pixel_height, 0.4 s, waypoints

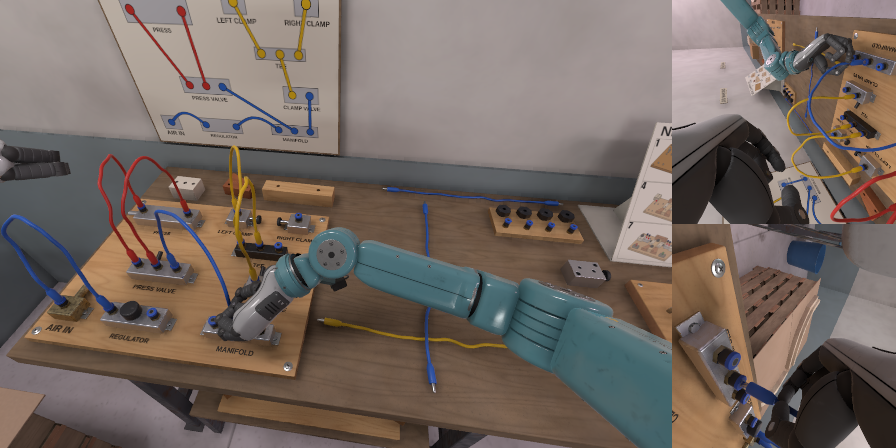R -182 475 267, -77 50 39, -38 13 -91, 0, tips 18 38 107, 19 52 108, 6 46 62. L -376 248 344, 6 64 76, -100 0 7, 10, tips 18 -29 106, 18 -65 108, 6 -43 75. Base. Head -7 46. Camera 584, 0 72 70, 100 0 0

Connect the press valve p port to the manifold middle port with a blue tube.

R228314090t503524483i505479482m500500500 L048167336500500500501t500500499i500500500m500500500 B500500500
